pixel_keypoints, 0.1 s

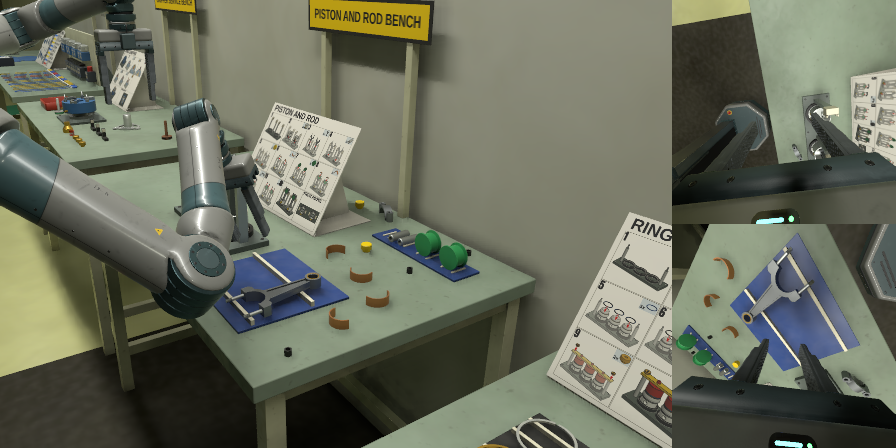R -178 16 1205, 30 79 54, -94 15 29, 56. L -525 -324 1494, -1 93 38, 83 -20 52, 100. Base. Camera 604, 1 -92 -38

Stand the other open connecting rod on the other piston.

R408440481437524467407516482 L290238500 B500500500
